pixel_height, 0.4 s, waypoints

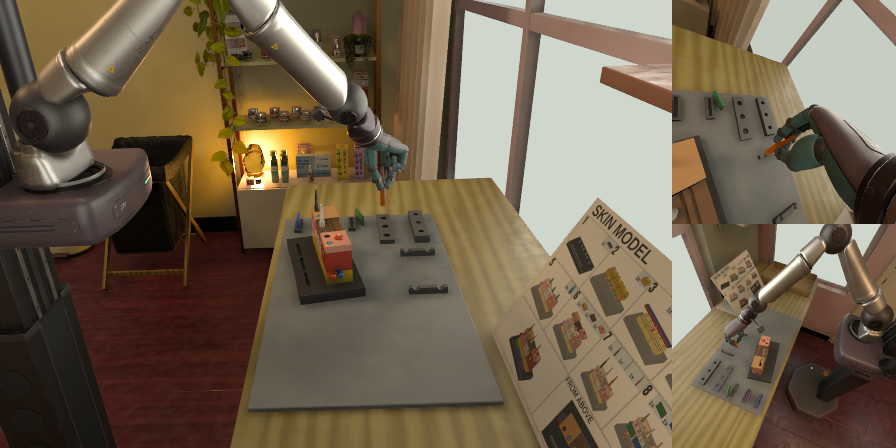R 85 421 1075, 5 100 4, 66 -7 75, 0, tips 15 39 124, 25 56 126, 6 52 124, -10 42 56, -22 42 51. Base. Camera 615, -2 43 90, 100 4 0

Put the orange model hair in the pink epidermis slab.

R345193199501470501499t500511496i497490496m500497499r500502499l500500500 B500500500
